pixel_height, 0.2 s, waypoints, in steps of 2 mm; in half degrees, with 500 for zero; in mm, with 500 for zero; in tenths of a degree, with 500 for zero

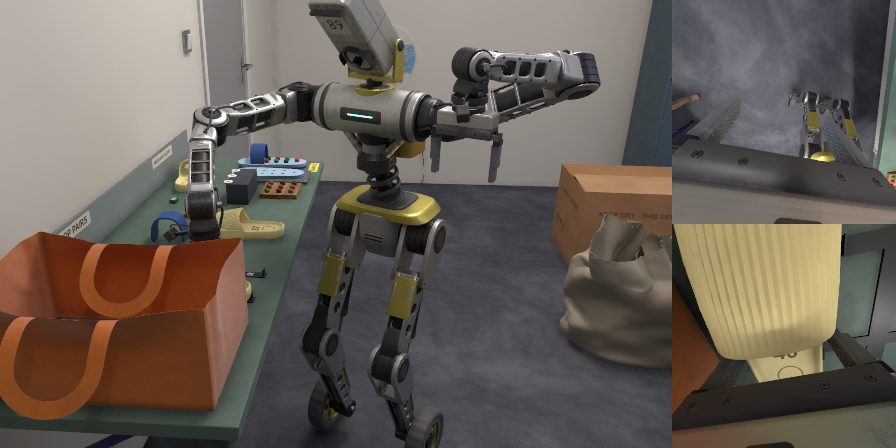R -285 668 1210, 2 100 0, 6 0 100, 104. L 257 363 1161, 0 100 0, -85 0 53, 110. Base. Camera 1486, 0 38 92, 100 0 0

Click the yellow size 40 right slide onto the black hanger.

R209282420 L462170561 B500500500
